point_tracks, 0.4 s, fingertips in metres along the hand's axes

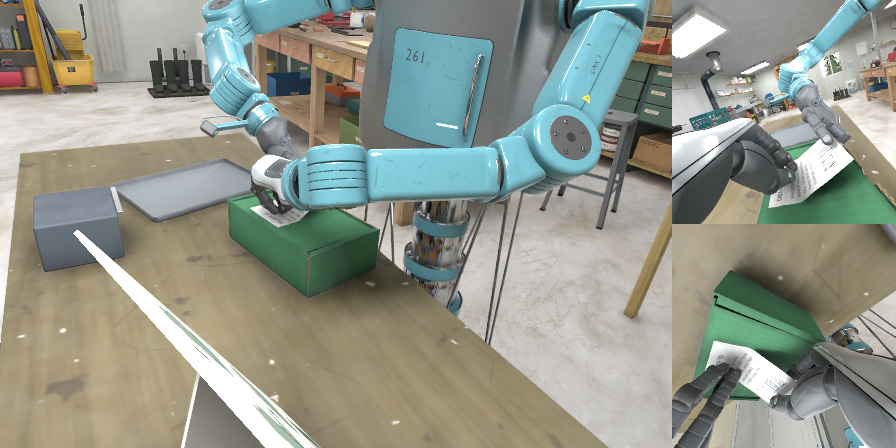R -39 -69 769, 58 47 -66, 33 60 72, 0, tips 15 38 124, 17 56 125, 7 45 64. L -86 -30 730, -8 47 88, 78 58 -24, 0, tips 13 -42 123, 22 -50 125, 4 -50 124. Base. Camera 404, 6 -89 -46
0: (274.3, 153.2, 0.848)
1: (308.8, 176.4, 0.762)
2: (313.3, 184.6, 0.776)
3 thumb: (0.015, 0.038, 0.124)
4 index: (0.017, 0.056, 0.125)
5 middle: (0.007, 0.045, 0.064)
10: (277.1, 157.9, 0.624)
11: (284.5, 207.5, 0.727)
12: (274.8, 200.2, 0.732)
13 thumb: (0.013, -0.042, 0.123)
14 index: (0.022, -0.050, 0.125)
15 middle: (0.004, -0.050, 0.124)
base: (0.000, 0.000, 0.000)

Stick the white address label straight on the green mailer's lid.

0: (273.6, 153.3, 0.848)
1: (306.7, 174.2, 0.758)
2: (313.8, 186.9, 0.780)
3 thumb: (0.015, 0.030, 0.124)
4 index: (0.014, 0.070, 0.124)
5 middle: (0.007, 0.042, 0.071)
10: (276.9, 163.5, 0.627)
11: (285.0, 212.5, 0.730)
12: (275.2, 205.3, 0.735)
13 thumb: (0.014, -0.044, 0.123)
14 index: (0.021, -0.048, 0.125)
15 middle: (0.004, -0.050, 0.125)
